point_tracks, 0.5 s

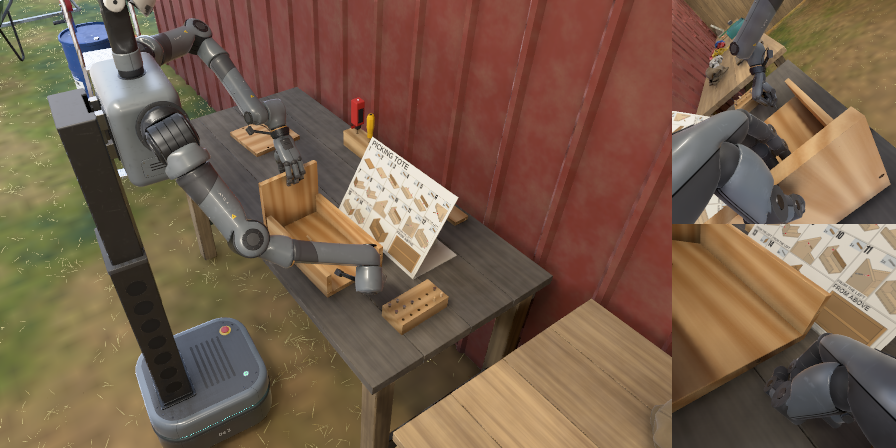R 87 211 1677, -19 66 73, 48 -58 66, 0, tips 38 63 102, 25 42 65, 6 40 65, -13 37 60. L -163 -155 1806, 0 76 65, -55 -55 63, 36, tips 17 -20 123, 26 -73 125, 6 -72 125, -15 -71 121. Base. Camera 2048, -1 -76 -66
0: (372.7, 268.0, 1.590)
1: (361.8, 293.4, 1.670)
2: (364.7, 289.1, 1.684)
3: (0.038, 0.063, 0.102)
4: (0.025, 0.042, 0.065)
5: (0.006, 0.040, 0.065)
6: (-0.013, 0.037, 0.060)
10: (284.0, 145.8, 1.728)
11: (281.9, 172.3, 1.824)
12: (290.2, 180.6, 1.789)
13: (0.017, -0.020, 0.123)
14: (0.026, -0.073, 0.125)
15: (0.006, -0.072, 0.125)
16: (-0.015, -0.071, 0.121)
base: (0.000, 0.000, 0.000)

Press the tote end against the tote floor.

0: (372.8, 268.0, 1.590)
1: (361.8, 293.4, 1.670)
2: (364.7, 289.1, 1.684)
3: (0.037, 0.064, 0.102)
4: (0.025, 0.042, 0.064)
10: (283.6, 140.5, 1.715)
11: (281.3, 167.2, 1.813)
12: (290.2, 176.0, 1.775)
13: (0.017, -0.019, 0.124)
14: (0.026, -0.076, 0.124)
15: (0.006, -0.075, 0.125)
16: (-0.015, -0.075, 0.121)
